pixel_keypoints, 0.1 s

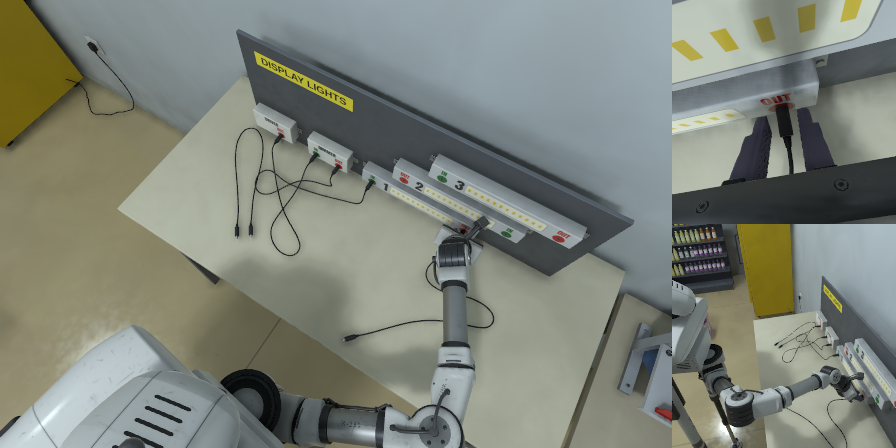R 337 31 1117, 35 -20 92, 84 49 -22, 27. Base. Camera 1116, -1 -41 -91

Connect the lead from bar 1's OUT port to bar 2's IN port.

R618535489
